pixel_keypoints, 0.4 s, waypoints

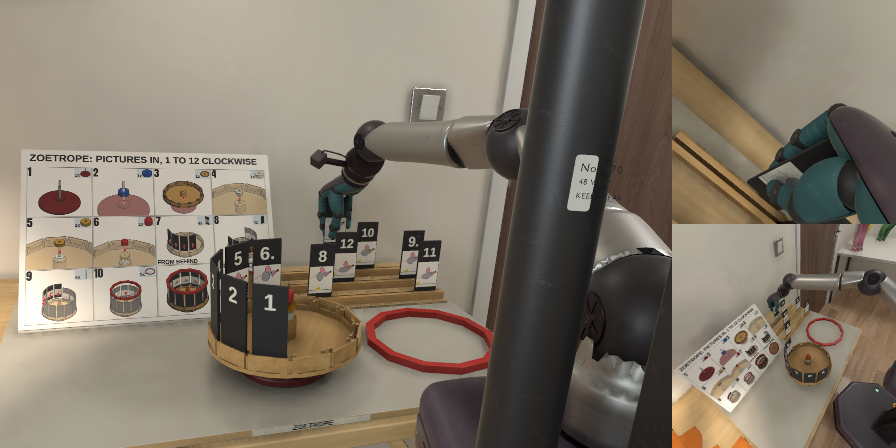R -11 17 1255, -8 96 26, -47 -26 84, 0, tips 15 39 124, 21 56 125, 4 53 125, -13 50 121, -28 52 109. Base. Camera 460, 8 -96 -26

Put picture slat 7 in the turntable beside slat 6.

R498370442494461444490459441t501507498i501497498m500499500r500499500l500500500 B500500500
